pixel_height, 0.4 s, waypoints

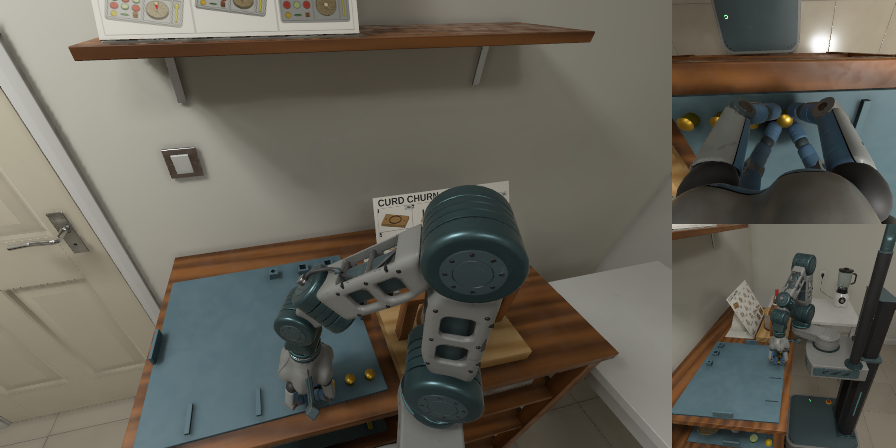R -57 675 290, 0 100 0, -83 0 55, 20, tips 0 -19 158, 20 0 158, 0 20 158, -18 0 159. Base. Head -13 38. Camera 706, 0 62 79, 100 0 0

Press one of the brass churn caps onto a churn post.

R309387030500500500481t500515491i476500486m500475486r525500485 B500500500 E501500
